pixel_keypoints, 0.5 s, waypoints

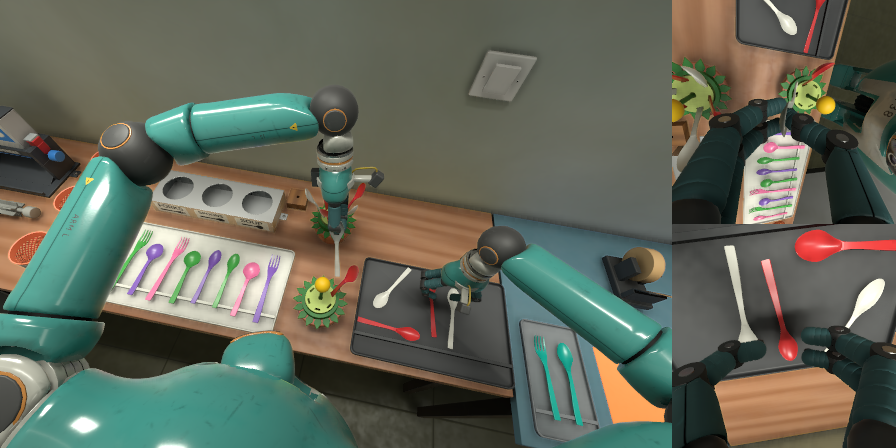R 246 166 696, -13 54 83, -96 -29 4, 31, tips 0 -25 130, 12 23 131, -12 24 130. L 2 6 600, 2 74 68, -9 68 -73, 0, tips 0 4 144, 12 -5 146, -12 -5 146. Base. Camera 1588, 5 -54 -84

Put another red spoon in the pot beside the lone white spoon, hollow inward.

R615587565605617558587614556t500500500i500499500m500500500 L500454505493527511496514516t500471480i500523486m500523487
